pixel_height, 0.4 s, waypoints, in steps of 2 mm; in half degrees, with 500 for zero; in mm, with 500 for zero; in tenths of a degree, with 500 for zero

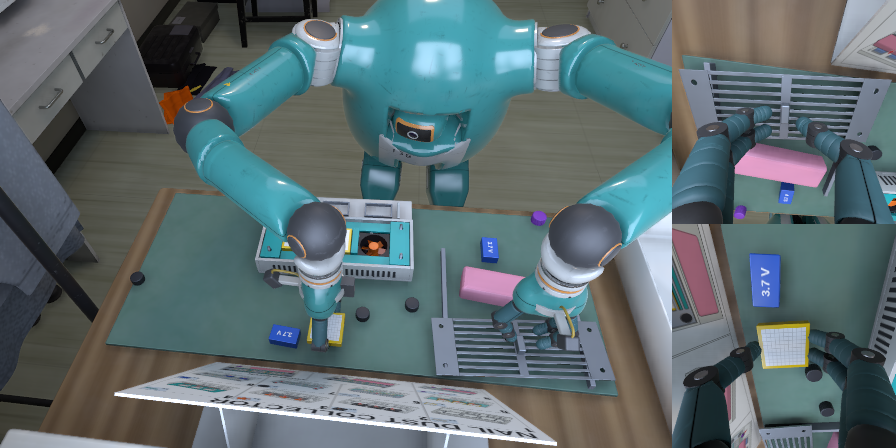R -39 678 369, 0 100 0, 12 0 99, 49, tips 0 -33 145, 12 33 147, -12 33 147. L 263 654 335, 0 100 0, -100 0 5, 26, tips 0 22 145, 12 -21 147, -12 -21 147. Base. Camera 1519, -3 76 65, 100 3 0

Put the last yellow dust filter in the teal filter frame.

R363241448499498500485t500519495i500484497m500484497 L526333433500500500501t500500501i500500500m500500500 B500500500
